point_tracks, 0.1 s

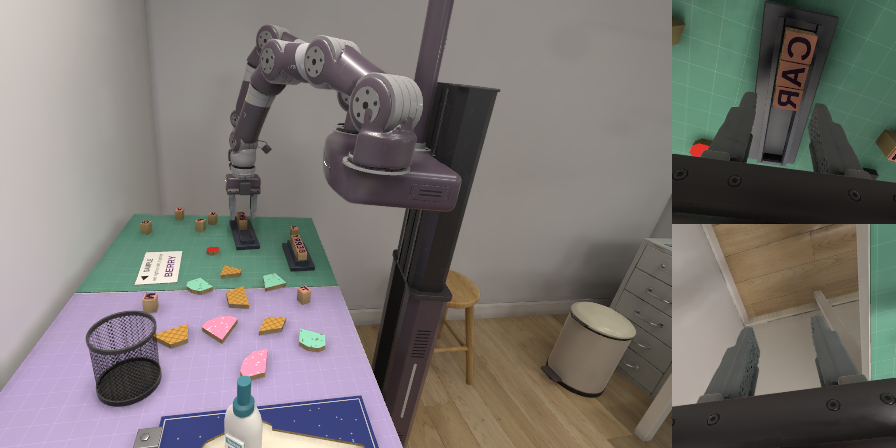R -343 -153 1302, -11 91 39, 15 40 -90, 49. L -285 -29 1091, -11 92 38, 93 -4 37, 49. Base. Camera 1392, 11 -91 -39
0: (241.3, 148.3, 1.255)
1: (241.9, 178.3, 1.333)
2: (240.2, 183.9, 1.270)
10: (242.2, 175.7, 1.045)
11: (253.3, 213.3, 1.104)
12: (230.1, 214.1, 1.078)
base: (0.000, 0.000, 0.000)

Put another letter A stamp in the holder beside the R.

0: (234.2, 148.8, 1.233)
1: (235.2, 179.2, 1.311)
2: (233.2, 185.0, 1.249)
10: (236.9, 174.1, 1.013)
11: (248.6, 212.9, 1.072)
12: (224.6, 213.7, 1.046)
